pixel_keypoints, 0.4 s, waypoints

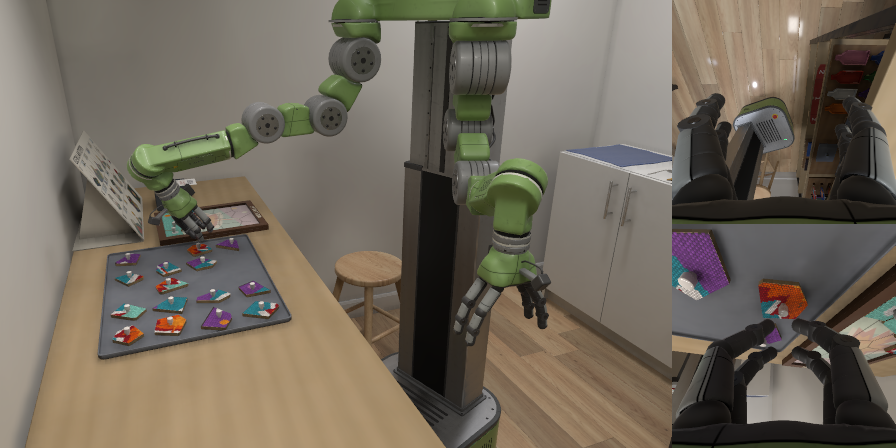R -374 21 1440, 36 67 65, -72 -25 65, 18, tips 18 -17 147, 18 17 147, -18 17 146, -18 -17 147. L 290 178 916, 1 93 36, -94 13 -31, 126, tips 18 74 147, 18 -74 147, -18 -74 147, -18 74 147. Base. Camera 601, -1 -93 -37

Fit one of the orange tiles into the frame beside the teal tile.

R342476506369522508363519503t500506500i500494500m500496501r500505500 L670557500 B500500500
